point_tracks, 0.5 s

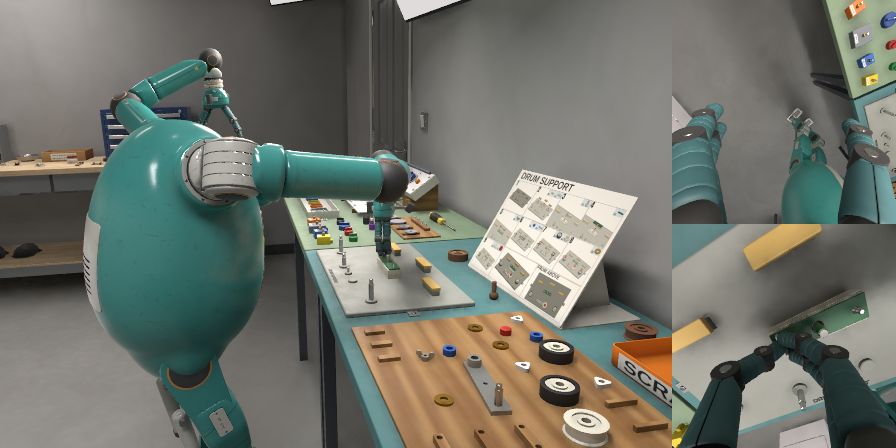R 134 68 1441, 5 98 22, -24 22 -95, 0, tips 0 -7 143, 12 1 144, -12 11 147. L -382 -292 1729, 6 96 28, 94 4 -34, 126, tips 0 75 145, 12 -74 147, -12 -74 147. Base. Camera 469, -2 -97 -24
0: (382.9, 204.9, 1.416)
1: (384.6, 247.1, 1.451)
2: (383.5, 249.0, 1.432)
3: (0.000, -0.007, 0.143)
4: (0.012, 0.001, 0.144)
5: (-0.012, 0.011, 0.147)
10: (214.1, 96.5, 1.696)
11: (238.1, 133.6, 1.705)
12: (199.5, 134.3, 1.754)
13: (0.000, 0.075, 0.145)
14: (0.012, -0.074, 0.147)
15: (-0.012, -0.074, 0.147)
base: (0.000, 0.000, 0.000)

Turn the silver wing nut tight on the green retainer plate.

0: (383.0, 202.4, 1.417)
1: (384.8, 244.7, 1.451)
2: (383.3, 246.6, 1.432)
3: (0.000, -0.010, 0.143)
4: (0.012, 0.004, 0.144)
5: (-0.012, 0.014, 0.148)
10: (214.0, 96.6, 1.696)
11: (238.0, 133.7, 1.705)
12: (199.4, 134.4, 1.754)
